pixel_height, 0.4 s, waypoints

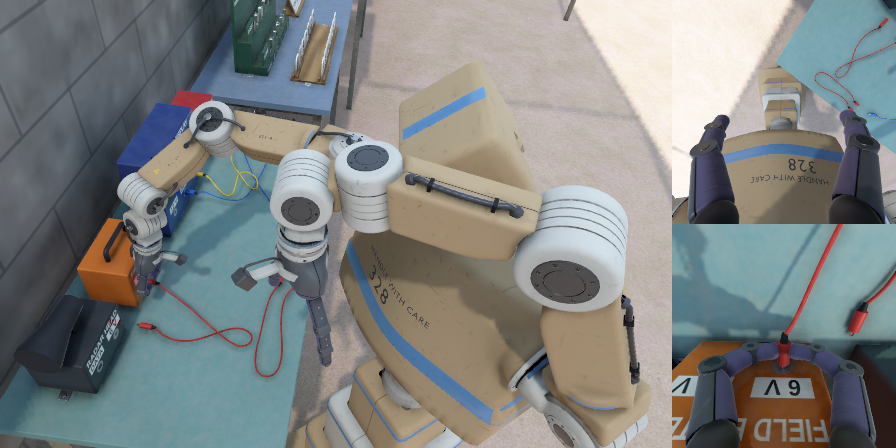R -371 998 741, -13 99 2, -12 0 -99, 6, tips 0 -12 128, 0 11 129. L -4 585 394, 0 100 0, -53 0 85, 126, tips 0 75 146, 0 -74 147. Base. Camera 1037, 6 71 70, 100 -8 0

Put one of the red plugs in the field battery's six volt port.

R144282042501500510494t500519486i500470476 L297315452 B500501501
